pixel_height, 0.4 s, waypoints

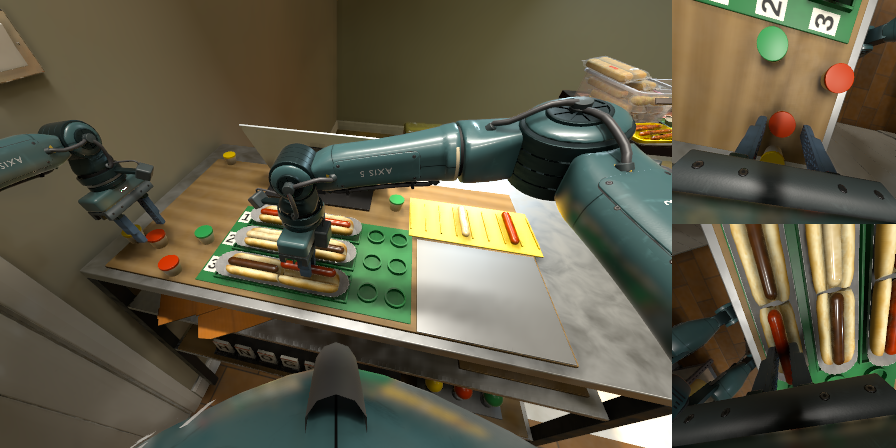R -54 406 305, 0 100 0, 22 0 98, 17. L -418 413 414, 16 99 -3, -21 1 -98, 48. Base. Head 0 44. Camera 478, 0 70 72, 100 0 0

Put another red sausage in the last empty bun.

R308268062500500500498 L153233045 B500500500 E499500
